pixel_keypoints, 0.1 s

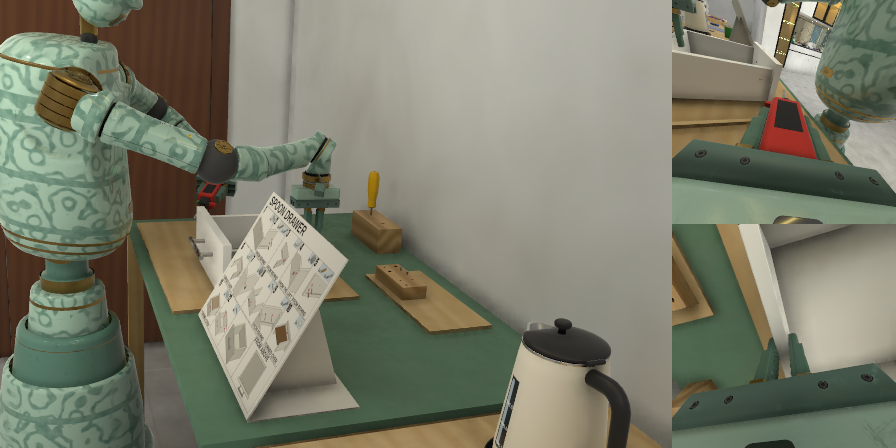R -57 26 1819, -8 96 27, -94 2 -35, 14. L -349 -75 2060, -9 41 -91, -99 -14 4, 42. Base. Camera 644, 7 -96 -28

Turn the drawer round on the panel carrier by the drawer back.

R479444500479515499471516501 L383434500364455500382459500 B500500500
